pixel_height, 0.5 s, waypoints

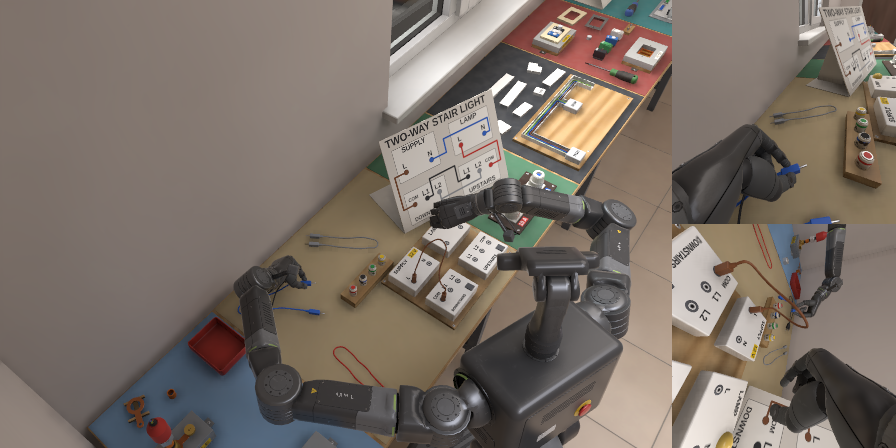R 251 1237 1013, -28 76 58, -90 0 -44, 16, tips 15 25 125, 15 68 126, 6 44 74, -10 40 66, -21 39 60. L -132 1315 867, 49 87 3, 4 2 -100, 0, tips 16 -35 125, 16 -57 125, 7 -44 69, -10 -40 61, -21 -39 55. Base. Camera 1379, -2 78 63, 100 3 0

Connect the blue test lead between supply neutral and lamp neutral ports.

R439219142500500500499t500500500i500500500m500499499r500500500l500500500 L292259188511514566499t501484494i503515494m500500495r500499496l500499497 B500500500
